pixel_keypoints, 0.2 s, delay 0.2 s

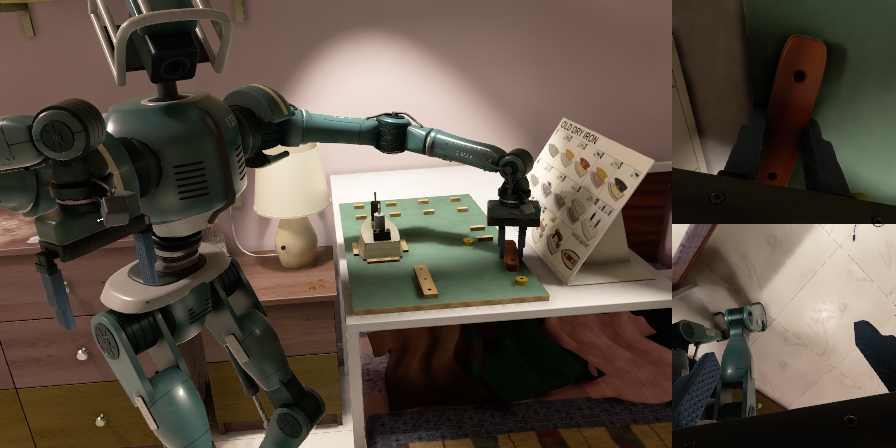R -281 88 702, 6 92 38, -55 35 -76, 110. L 400 65 1292, 6 93 37, -98 -2 21, 29. Base. Camera 603, -6 -92 -38

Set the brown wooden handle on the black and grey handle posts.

L675456495663528494682529496
